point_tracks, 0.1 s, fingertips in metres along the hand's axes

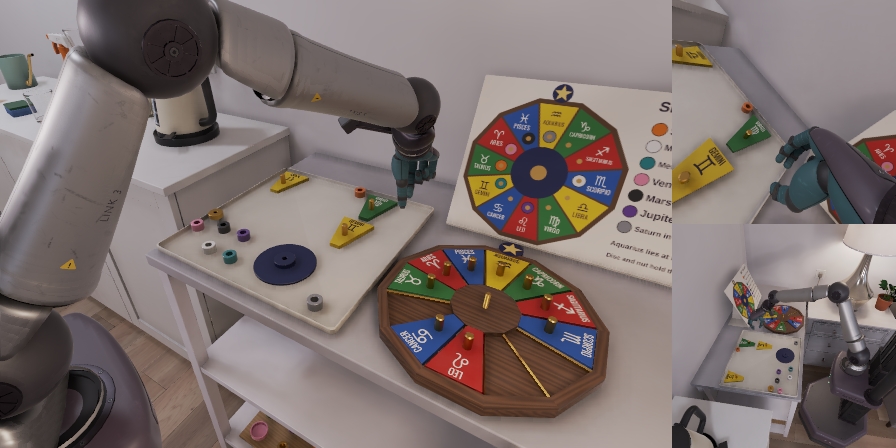R 131 -55 759, 4 84 55, 27 -53 80, 26, tips 15 26 125, 24 67 126, 6 67 125, -10 41 66, -21 39 59. Base. Camera 462, -3 -84 -55
0: (407.0, 135.0, 0.694)
1: (401.3, 200.5, 0.741)
2: (404.5, 189.1, 0.778)
3 thumb: (0.015, 0.026, 0.125)
4 index: (0.024, 0.067, 0.126)
5 middle: (0.006, 0.067, 0.125)
6 ring: (-0.010, 0.041, 0.066)
7 little: (-0.021, 0.039, 0.059)
base: (0.000, 0.000, 0.000)

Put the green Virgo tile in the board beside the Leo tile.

0: (379.9, 127.2, 0.744)
1: (375.7, 189.0, 0.791)
2: (380.0, 178.9, 0.828)
4 index: (0.024, 0.068, 0.126)
5 middle: (0.006, 0.068, 0.125)
7 little: (-0.022, 0.039, 0.059)
